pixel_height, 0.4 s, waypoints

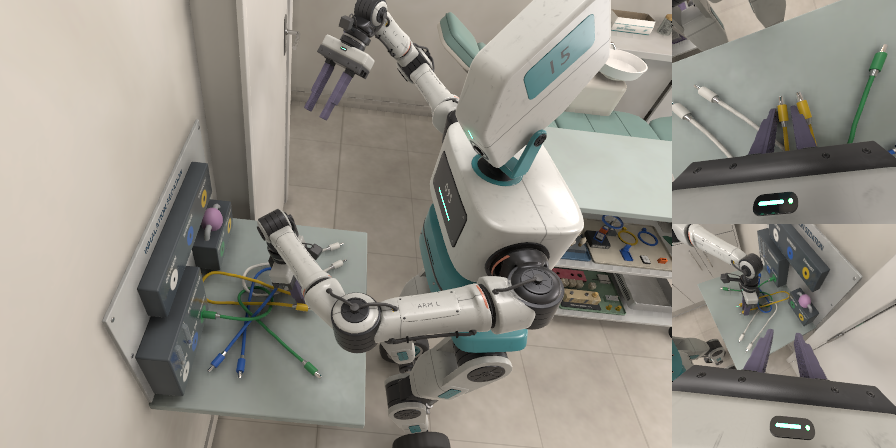R 15 622 937, -42 77 -48, -76 0 65, 39. L 12 977 625, 29 95 -7, -23 0 -97, 26. Base. Camera 996, 7 74 67, 100 -10 0

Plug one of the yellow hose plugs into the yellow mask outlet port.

R316109373 L303296020500500500474 B500500500
